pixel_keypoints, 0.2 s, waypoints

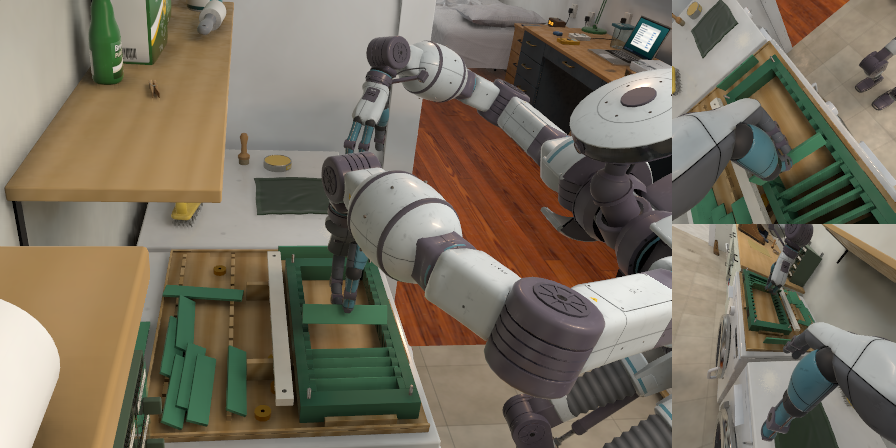R 77 -173 1643, -7 87 48, -47 40 -79, 119, tips 21 -14 152, 34 130 154, 9 130 155. L 21 145 1242, -5 100 -2, 13 -2 -99, 0, tips 22 -47 153, 29 -68 154, 5 -67 154. Base. Camera 825, 7 -87 -48

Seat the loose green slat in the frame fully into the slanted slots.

R535324500t500500500i500500500 L514528498512624501511624497t502478491i500514494m501507496 B500500500
